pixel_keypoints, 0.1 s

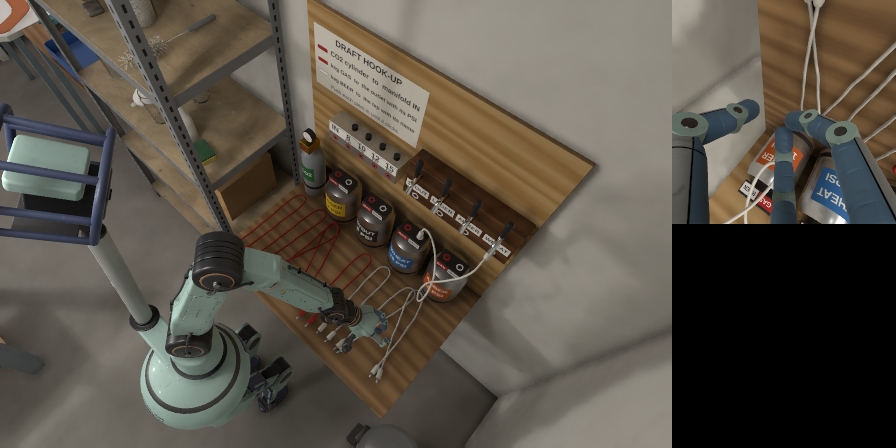R 138 322 1278, 59 43 68, -35 -62 70, 20, tips 0 -34 147, 8 5 147, -9 5 147. Base. Camera 1444, 0 -49 -87

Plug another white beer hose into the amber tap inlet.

R530648504546673513542662507t500500500i500500500m500500500 B500500500
